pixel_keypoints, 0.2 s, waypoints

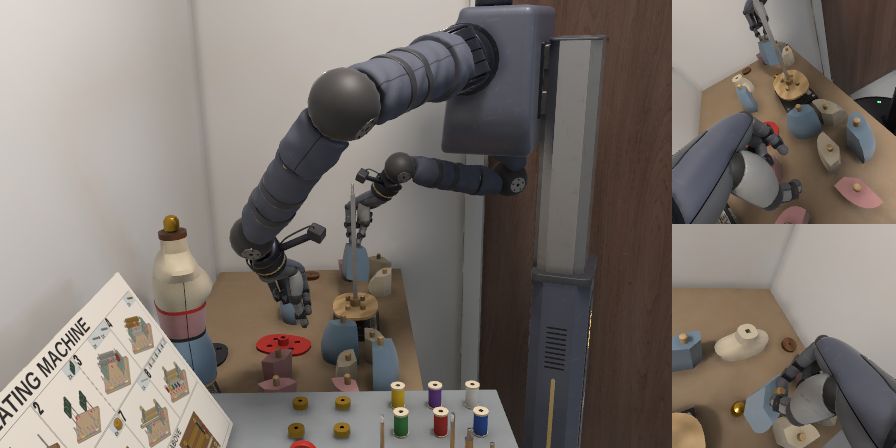R 47 38 1631, -13 98 15, -65 -20 73, 1, tips 15 34 124, 16 56 125, 7 44 67, -10 42 60, -22 41 54. L -56 167 1205, 29 92 26, -9 29 -95, 20, tips 15 -22 125, 15 -72 125, 6 -43 74, -10 -40 66, -22 -39 60. Base. Camera 680, -3 -96 -29

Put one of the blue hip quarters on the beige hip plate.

R538444471532517474529515471t501508497i501492497m500501498r500501497l500501498 L449545500467638502470627498t500501500i500500500m500500500r500500500l500500500 B500500500
